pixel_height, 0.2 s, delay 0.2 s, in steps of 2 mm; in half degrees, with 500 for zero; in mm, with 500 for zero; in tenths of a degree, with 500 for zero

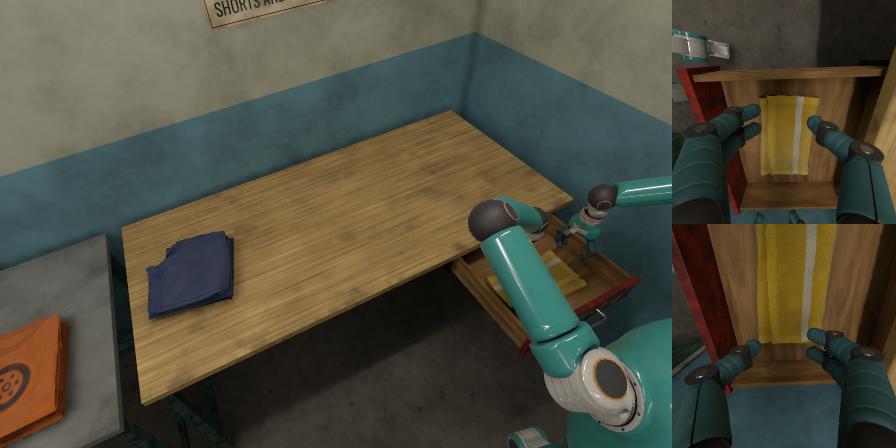R 680 1013 765, 1 100 1, -43 -1 90, 50, tips 0 -34 146, 12 33 147, -12 33 146. L 463 1006 686, 0 100 0, -36 0 93, 51, tips 0 35 146, 12 -33 147, -12 -33 146. Base. Camera 1871, -6 73 68, 100 8 0

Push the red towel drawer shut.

R571249430501500500501t500500500i500500500m500500500 L511271433501500500501t500500500i500500500m500500500 B429500500
